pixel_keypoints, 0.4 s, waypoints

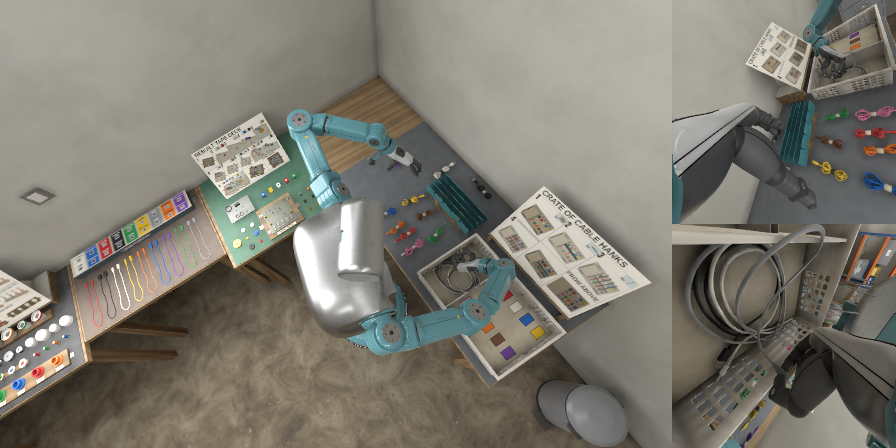R 522 123 1340, -12 -58 81, -81 53 26, 1, tips 19 35 106, 19 56 108, 7 45 63. L 276 -219 1290, 18 37 91, -95 -19 26, 96, tips 15 12 123, 21 -106 124, 4 -106 125. Base. Camera 1450, -17 -37 -91

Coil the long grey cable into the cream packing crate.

R632568522625545529622547527t500505497i501495497m500500500 B500500499
